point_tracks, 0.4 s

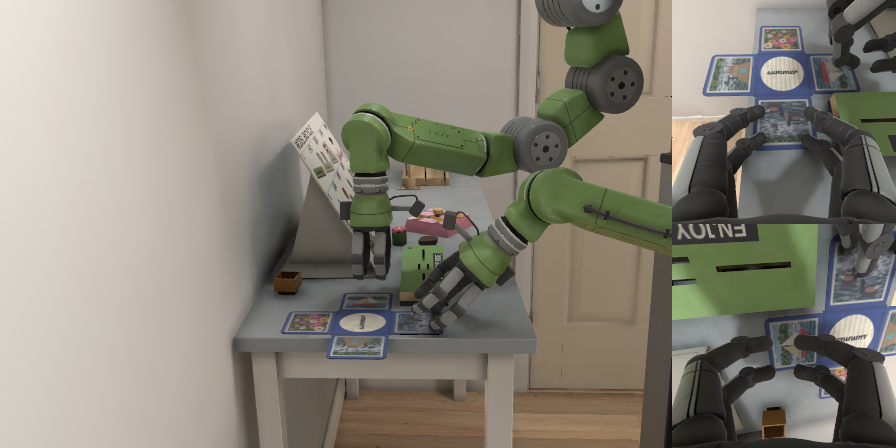R 63 94 1199, 3 99 17, -17 17 -97, 20, tips 18 -18 130, 18 18 131, -18 18 131, -18 -18 131. L 145 129 1087, -67 67 32, 17 -28 95, 42, tips 18 29 147, 18 -29 147, -18 -29 146, -18 29 146. Base. Camera 457, -5 -96 -27
0: (370.2, 208.7, 1.179)
1: (373.1, 274.8, 1.219)
2: (370.4, 280.5, 1.180)
3: (0.018, -0.018, 0.130)
4: (0.018, 0.018, 0.131)
5: (-0.018, 0.018, 0.131)
6: (-0.018, -0.018, 0.131)
10: (484.5, 255.3, 1.049)
11: (428.8, 298.3, 1.117)
12: (427.1, 313.8, 1.058)
13: (0.018, 0.029, 0.147)
14: (0.018, -0.029, 0.147)
15: (-0.018, -0.029, 0.146)
16: (-0.018, 0.029, 0.146)
base: (0.000, 0.000, 0.000)

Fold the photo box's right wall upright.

0: (367.4, 195.9, 1.148)
1: (370.5, 264.9, 1.185)
2: (367.5, 269.8, 1.145)
3: (0.018, -0.019, 0.131)
10: (484.5, 255.5, 1.049)
11: (428.8, 298.5, 1.117)
12: (427.1, 314.0, 1.058)
